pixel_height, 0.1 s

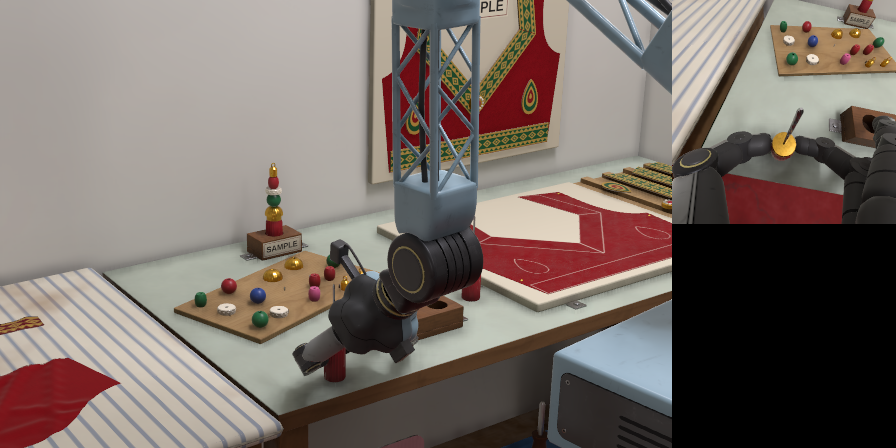R -4 662 1340, -43 70 57, 75 -7 66, 24, tips 0 -26 157, 30 116 164, 0 21 159, -30 116 164. Camera 696, 0 34 94, 100 0 0

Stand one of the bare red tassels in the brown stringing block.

R333340048500504500485t500506498i500492505m500492497r500492505
